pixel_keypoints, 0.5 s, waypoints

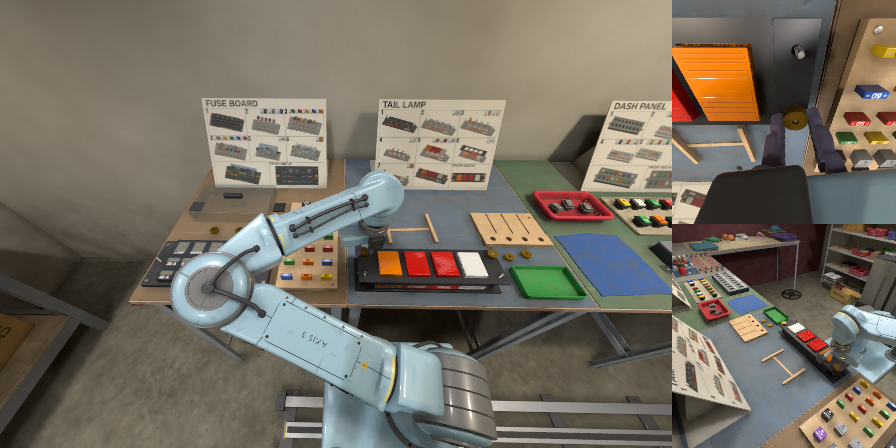R 85 66 605, -1 66 75, -98 14 -14, 23. Base. Camera 576, 0 -66 -75

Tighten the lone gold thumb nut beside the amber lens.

R536485515537522529523540497 B500500500
